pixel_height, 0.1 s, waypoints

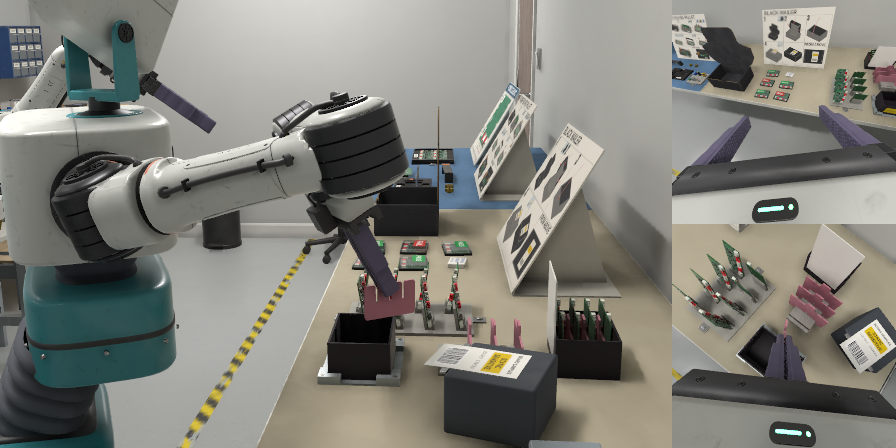R 63 352 1135, 43 88 19, 40 0 -92, 2. L -253 158 1570, 76 61 20, 26 0 -97, 128. Base. Camera 474, -1 22 97, 100 2 0

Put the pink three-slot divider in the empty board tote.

R371283122500528500498 L203120316 B500500500
